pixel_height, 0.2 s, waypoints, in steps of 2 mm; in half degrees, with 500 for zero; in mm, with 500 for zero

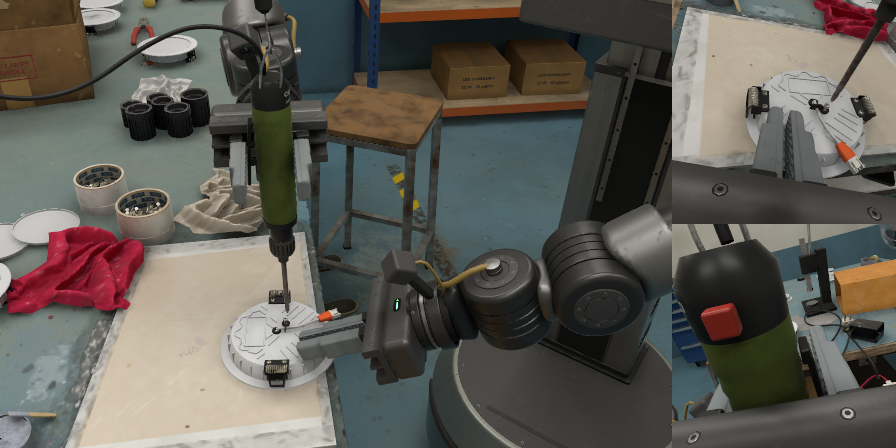R -56 302 491, 10 2 -100, -100 0 -10, 43. L -27 504 501, -90 41 13, 14 1 99, 4. Camera 1327, 0 57 82, 100 0 0

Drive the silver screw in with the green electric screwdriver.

R267192509500500500497 L311347409501501499503
